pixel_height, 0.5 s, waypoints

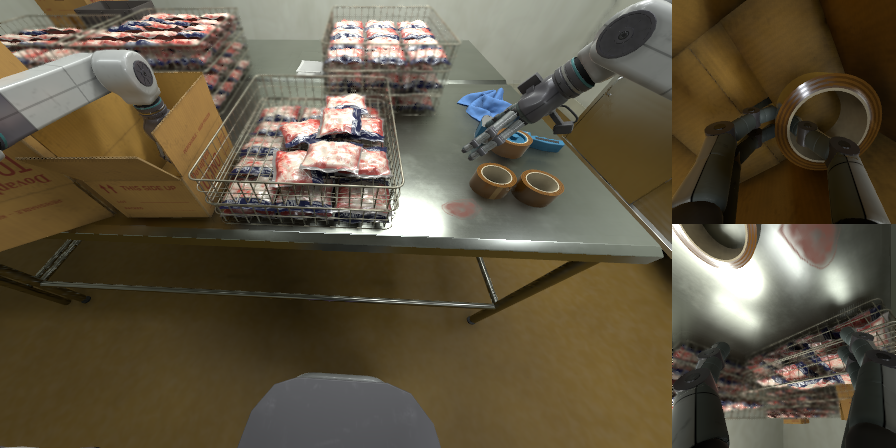R 341 305 479, -38 87 32, -62 2 -78, 123, tips 0 -71 146, 12 69 147, -12 70 146. L -444 419 551, -2 100 8, 55 -5 83, 8, tips 0 11 145, 12 -15 146, -12 -13 146. Camera 484, -1 80 59, 100 1 0

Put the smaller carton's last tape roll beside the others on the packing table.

R440103260497462494499t500501500i500500500m500500500 L125102251500502499492t500478488i500518492m500517492
